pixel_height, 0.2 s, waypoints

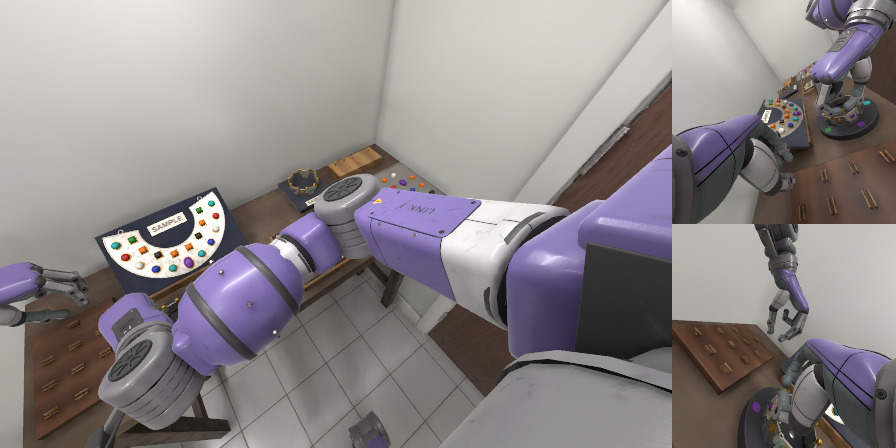R -317 458 133, -22 94 25, -78 -33 53, 1, tips 18 34 106, 19 56 108, 6 44 65, -10 42 58. L -455 433 164, 12 98 16, -60 20 -78, 16, tips 15 -31 124, 24 -61 125, 6 -62 125, -10 -40 66. Base. Head -34 52. Camera 507, 0 79 62, 100 0 0

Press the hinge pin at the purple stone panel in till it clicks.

R149328049500500500502t500501500i499504500m500500502r500499505 L069304074500500500501t500500500i500499500m500500500r500500500
